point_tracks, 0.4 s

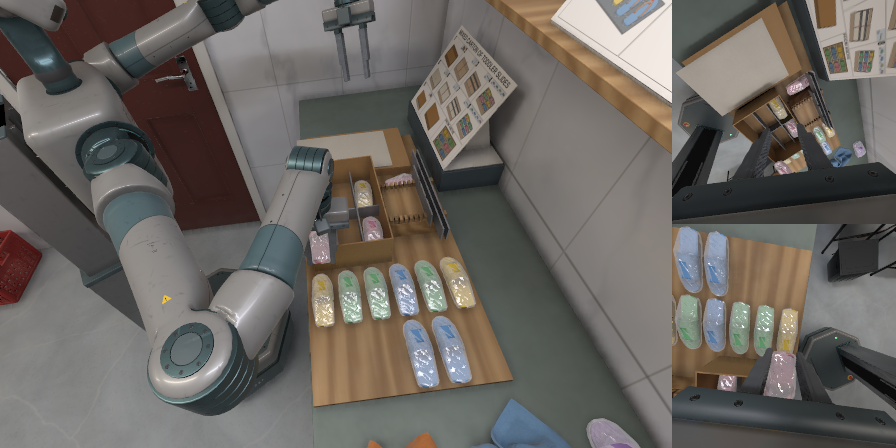R -34 78 768, 4 68 73, -100 9 -2, 42. L 58 -414 923, 18 87 45, 92 1 -39, 48. Base. Camera 1631, -8 -64 -76
0: (315.8, 221.2, 0.681)
1: (333.5, 255.6, 0.769)
2: (306.9, 258.0, 0.768)
10: (348.9, 24.5, 0.869)
11: (367.5, 71.9, 0.910)
12: (344.4, 75.9, 0.936)
base: (0.000, 0.000, 0.000)

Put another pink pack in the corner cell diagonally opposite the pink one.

0: (316.5, 177.2, 0.768)
1: (330.1, 213.4, 0.856)
2: (308.0, 214.8, 0.853)
10: (348.9, 24.6, 0.869)
11: (367.5, 71.9, 0.910)
12: (344.4, 75.9, 0.937)
